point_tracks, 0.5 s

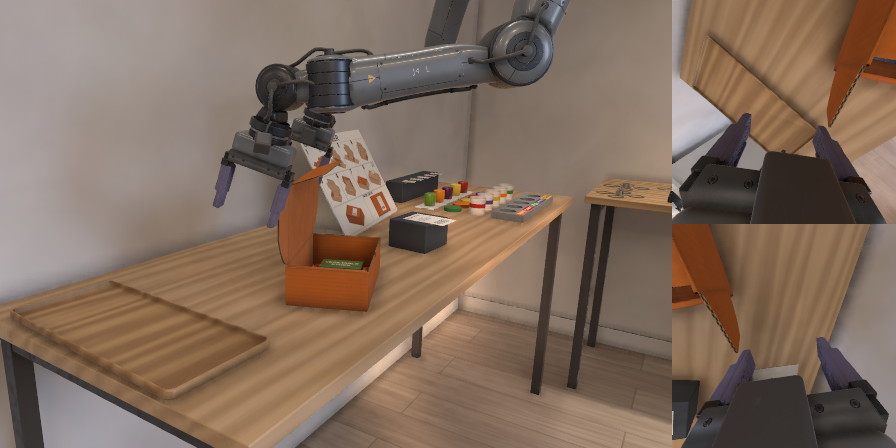R -87 -120 1297, -32 91 28, -93 -35 7, 86. L -150 -25 914, -32 91 28, 93 35 -7, 86. Base. Camera 402, 2 -97 -24
0: (314.0, 124.1, 1.264)
1: (319.2, 180.2, 1.294)
2: (277.6, 164.7, 1.301)
10: (265.9, 140.3, 0.881)
11: (275.0, 219.4, 0.911)
12: (216.5, 197.3, 0.918)
base: (0.000, 0.000, 0.000)

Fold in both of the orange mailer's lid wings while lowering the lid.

0: (314.9, 124.9, 1.255)
1: (320.0, 181.4, 1.285)
2: (278.1, 165.7, 1.292)
10: (269.0, 140.2, 0.892)
11: (277.8, 218.4, 0.922)
12: (220.0, 196.5, 0.929)
